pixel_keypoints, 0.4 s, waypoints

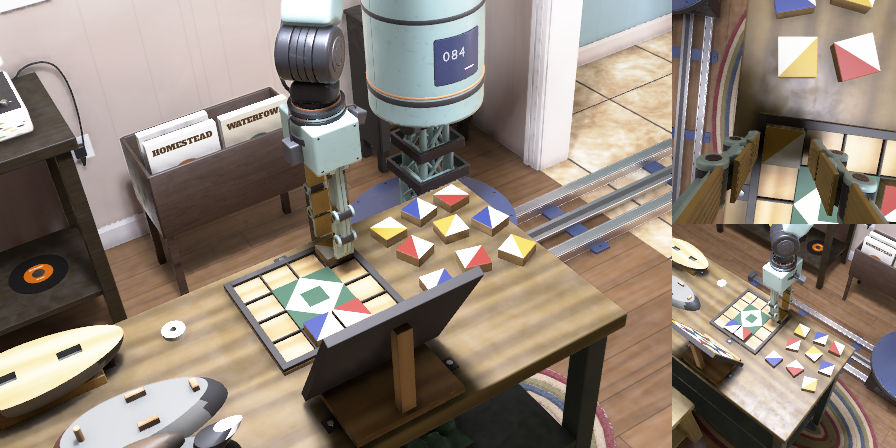R -6 15 1431, 9 79 61, 49 50 -72, 60. Camera 944, -9 -79 -61

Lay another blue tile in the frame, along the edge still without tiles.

R571385504559458502588489505
